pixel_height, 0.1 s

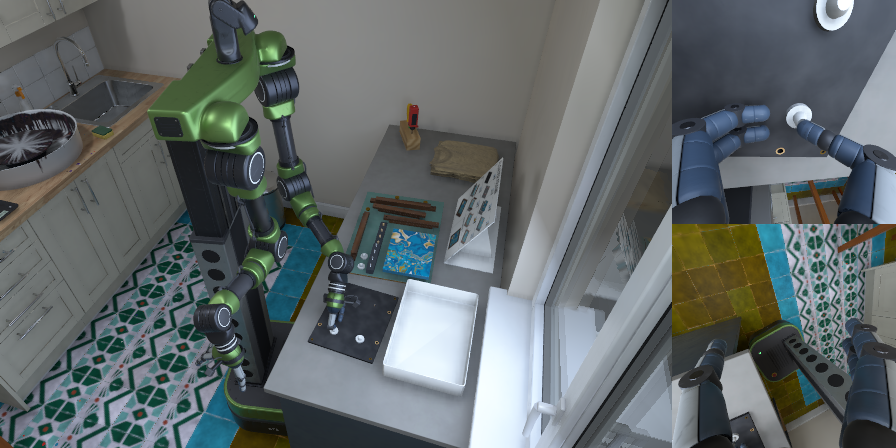R -374 1247 745, -34 94 4, -84 -33 44, 126, tips 0 -75 146, 12 74 147, -12 74 147. L -52 1422 1033, -4 98 -17, -26 -18 -95, 26, tips 0 21 127, 12 -22 131, -12 -22 130. Base. Camera 1443, -2 67 74, 100 3 0

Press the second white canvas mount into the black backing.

R221373196500500500500t500500500i500500500m500500500 L335319033503500500505t500505507i500500500m500500500 B500500500
